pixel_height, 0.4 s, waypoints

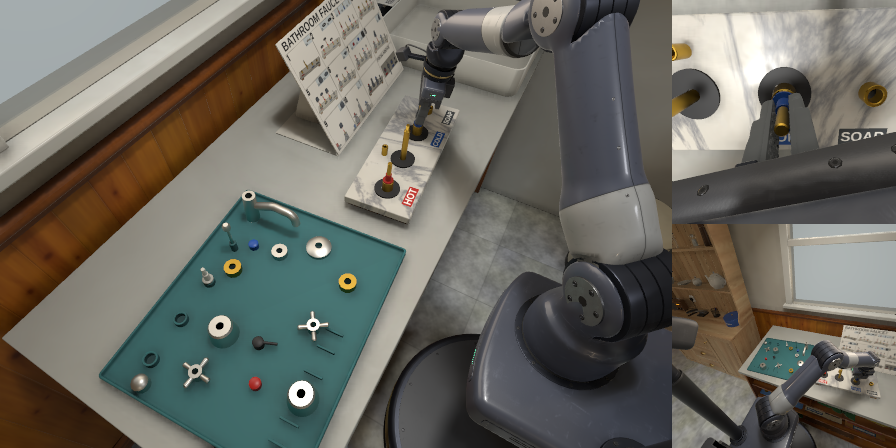R 194 657 802, -14 99 3, 18 -1 98, 12. Base. Camera 749, -1 81 59, 100 2 0

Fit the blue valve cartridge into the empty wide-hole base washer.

R419118087499500501488 B500500501
